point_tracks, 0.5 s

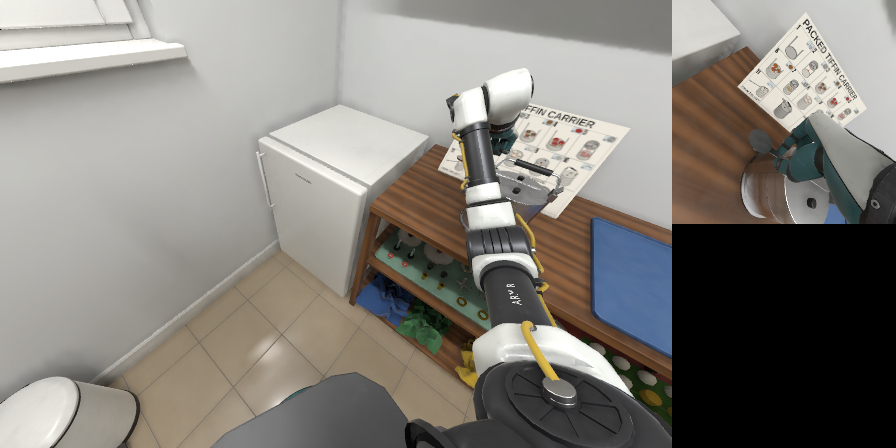R 406 -169 632, 8 75 65, 65 -53 54, 0, tips 15 37 125, 17 57 126, 6 45 63, -10 43 55, -22 42 51. Base. Head -25 40. Camera 507, 6 -68 -73
0: (495.7, 118.1, 0.553)
1: (478.0, 164.6, 0.626)
2: (480.1, 161.8, 0.637)
3: (0.015, 0.037, 0.125)
4: (0.017, 0.057, 0.126)
5: (0.006, 0.045, 0.063)
6: (-0.010, 0.043, 0.055)
7: (-0.022, 0.042, 0.051)
base: (0.000, 0.000, 0.000)
head: (-0.439, 0.699)

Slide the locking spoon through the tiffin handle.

0: (484.9, 121.9, 0.571)
1: (479.0, 167.9, 0.629)
2: (481.1, 165.1, 0.640)
3: (0.018, 0.048, 0.121)
4: (0.018, 0.046, 0.121)
6: (-0.011, 0.043, 0.055)
7: (-0.021, 0.042, 0.051)
